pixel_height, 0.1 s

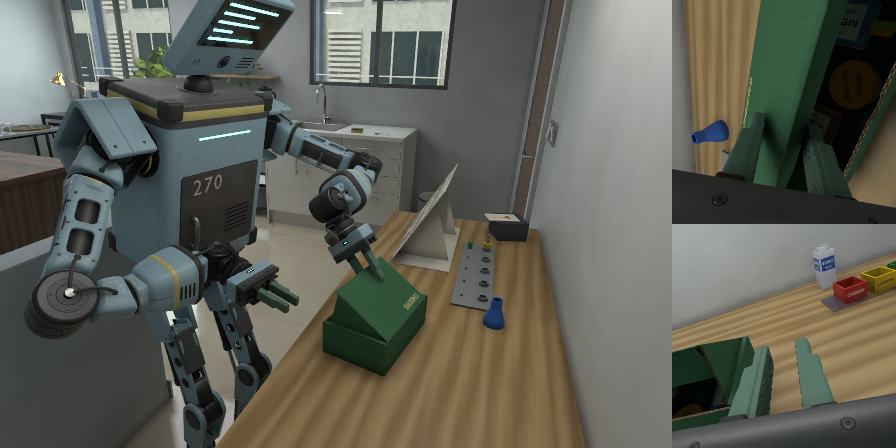R -88 454 741, 83 18 -53, -54 3 -84, 21. L 99 479 902, 54 77 -34, -65 64 40, 33. Base. Camera 614, 1 35 94, 100 -2 0

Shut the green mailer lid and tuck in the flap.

R287301162500500500500 L370283117492500486499 B500500500
